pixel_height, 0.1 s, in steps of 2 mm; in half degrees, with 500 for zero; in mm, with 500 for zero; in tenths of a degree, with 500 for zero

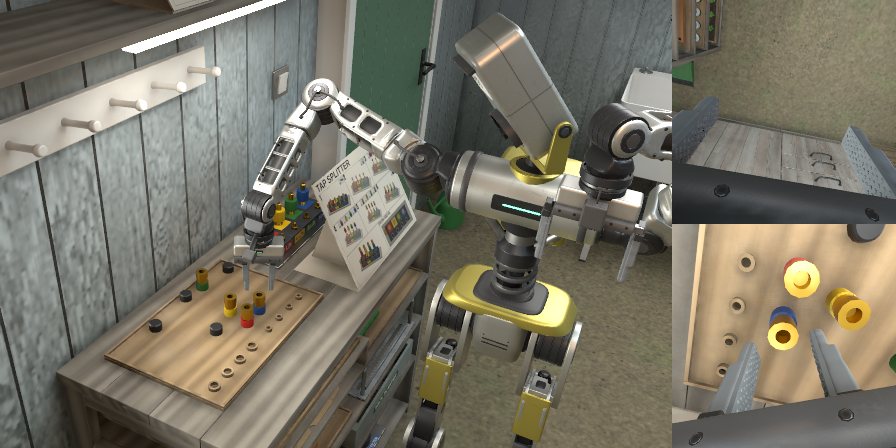R -126 947 1306, 0 100 0, -100 0 -9, 45. L 399 546 851, 0 100 0, 90 0 -44, 110. Base. Camera 1857, 3 51 86, 100 -6 0

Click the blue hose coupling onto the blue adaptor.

R258289447 L580260656 B500500500
